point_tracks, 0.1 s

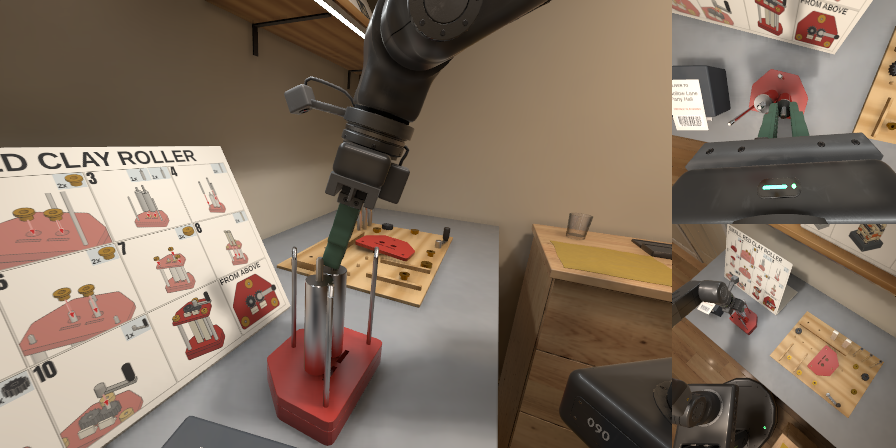R -1 32 347, -30 90 31, 18 -26 95, 16. Base. Camera 291, 4 -96 -28
0: (369.5, 147.6, 0.311)
1: (331.2, 257.0, 0.330)
2: (337.1, 245.8, 0.365)
base: (0.000, 0.000, 0.000)

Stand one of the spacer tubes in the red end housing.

0: (370.2, 139.5, 0.309)
1: (331.2, 251.1, 0.325)
2: (338.0, 238.7, 0.365)
